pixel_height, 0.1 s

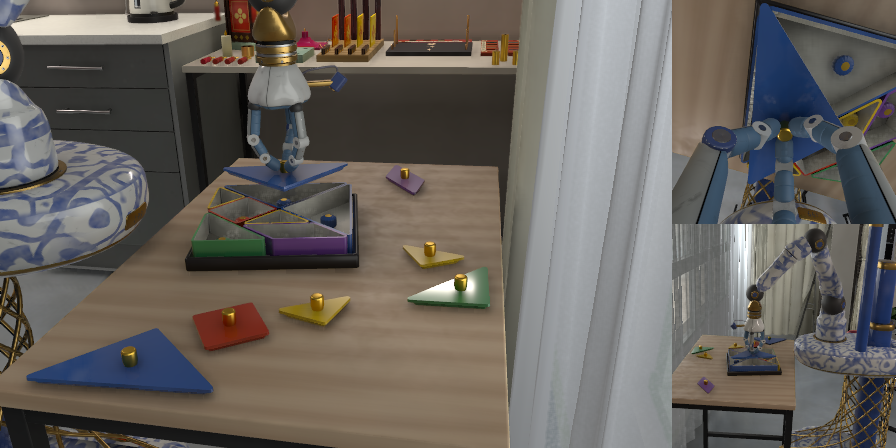R -91 313 975, 0 100 0, -32 0 -95, 10, tips 0 -12 146, 12 7 146, -10 6 146. Base. Camera 409, -1 40 92, 100 3 0

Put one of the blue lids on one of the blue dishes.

R281160092500502500490t500511494i485492491m516490490
